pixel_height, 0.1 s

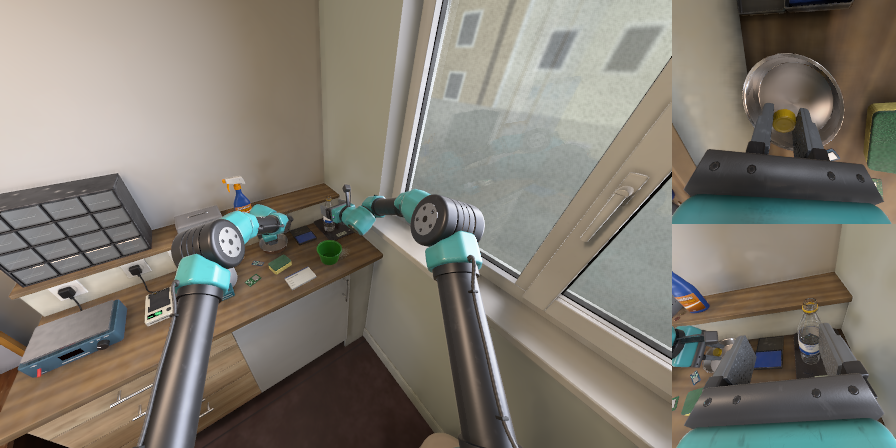R -16 522 833, -55 18 81, 83 0 56, 79. L -288 675 805, -3 92 40, 34 39 -86, 26. Camera 735, 0 59 81, 100 0 0

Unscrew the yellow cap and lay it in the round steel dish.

R331206212 L272239053500500500497
